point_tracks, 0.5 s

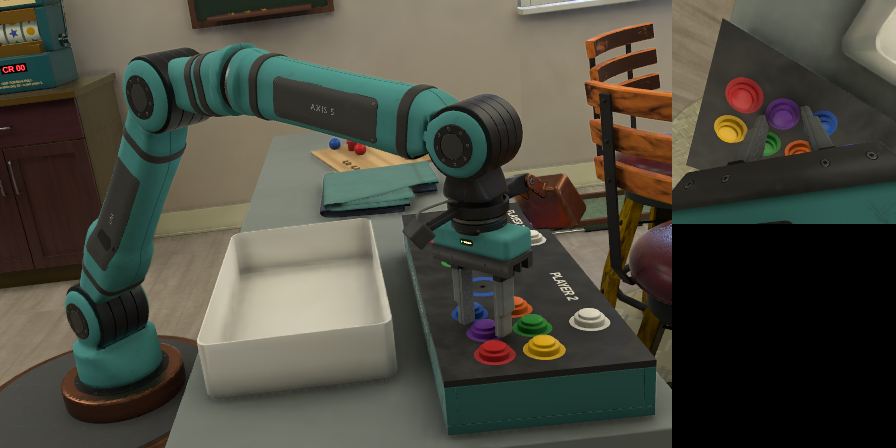R 179 114 874, 12 94 31, -65 -17 74, 45. Base. Camera 1238, -12 -94 -32
0: (478.2, 223.9, 0.837)
1: (505.8, 325.1, 0.850)
2: (462.6, 311.0, 0.898)
base: (0.000, 0.000, 0.000)

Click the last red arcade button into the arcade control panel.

0: (468.9, 186.7, 0.857)
1: (495.6, 286.2, 0.871)
2: (454.0, 274.2, 0.919)
